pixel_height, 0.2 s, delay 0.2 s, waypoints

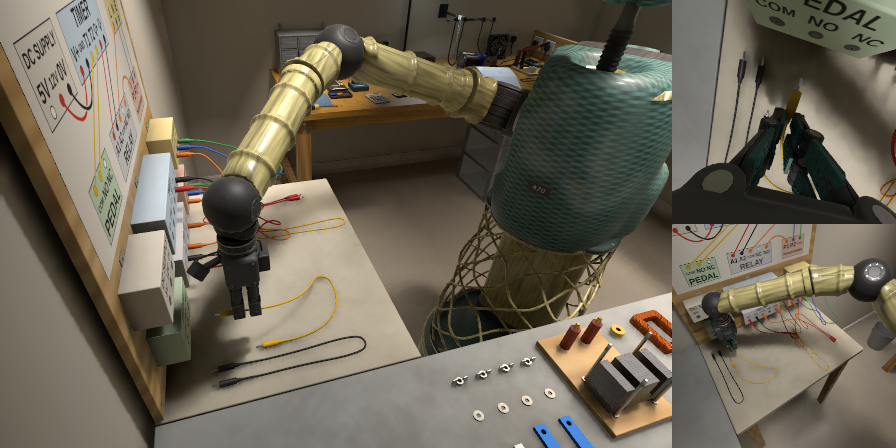R -154 577 499, -2 100 0, -28 0 96, 10. Base. Camera 676, 2 61 80, 100 -3 0

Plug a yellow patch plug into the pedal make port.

R237309091499498501495 B500500500
